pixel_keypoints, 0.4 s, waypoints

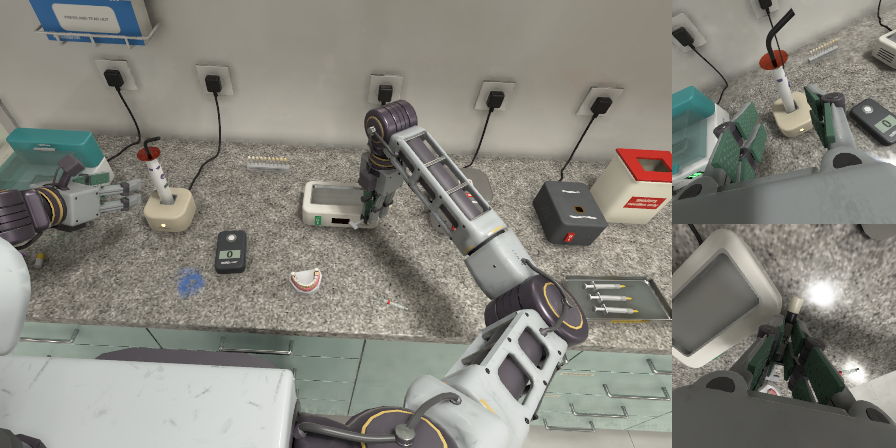R 90 -32 878, -5 66 75, 61 62 -50, 11. L -430 -69 755, 20 -27 94, 97 21 -14, 60. Camera 743, 4 -65 -76

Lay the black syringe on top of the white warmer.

R524388533517444529519453533 L230466500300453500264440500
